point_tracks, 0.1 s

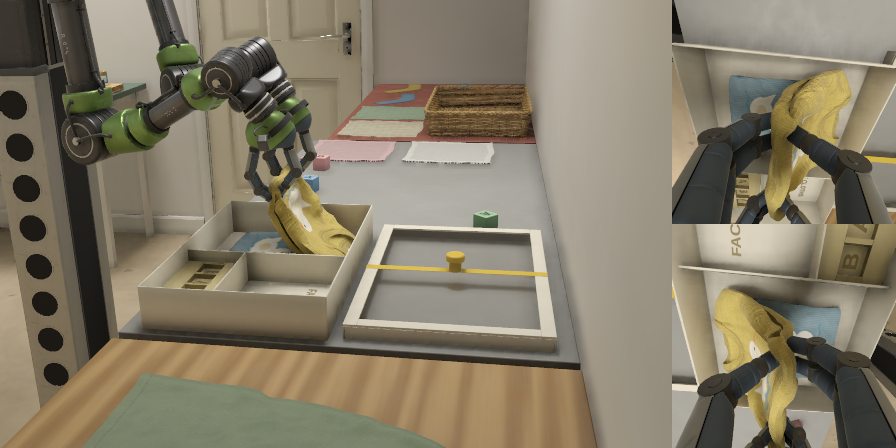R -115 -60 1453, 3 93 35, -100 3 2, 3, tips 0 -9 142, 12 11 144, -12 11 145. L -92 -99 1564, 1 97 24, 98 4 -19, 3, tips 0 10 142, 12 -12 145, -12 -10 145. Base. Camera 560, -3 -95 -32
0: (269.5, 128.0, 1.410)
1: (279.5, 190.8, 1.452)
2: (267.4, 191.2, 1.453)
3: (0.000, -0.009, 0.142)
4: (0.012, 0.011, 0.144)
5: (-0.012, 0.011, 0.145)
10: (287.4, 113.4, 1.536)
11: (294.5, 173.7, 1.562)
12: (283.2, 173.4, 1.566)
13: (0.000, 0.010, 0.142)
14: (0.012, -0.012, 0.145)
15: (-0.012, -0.010, 0.145)
base: (0.000, 0.000, 0.000)

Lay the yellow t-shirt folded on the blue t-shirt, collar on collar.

0: (262.7, 134.7, 1.418)
1: (271.9, 197.3, 1.459)
2: (261.3, 197.4, 1.460)
3: (0.000, 0.009, 0.133)
4: (0.012, -0.003, 0.138)
5: (-0.012, -0.003, 0.139)
10: (280.5, 119.7, 1.543)
11: (286.8, 179.6, 1.570)
12: (277.2, 179.3, 1.574)
13: (0.000, -0.008, 0.133)
14: (0.012, 0.005, 0.138)
15: (-0.012, 0.005, 0.139)
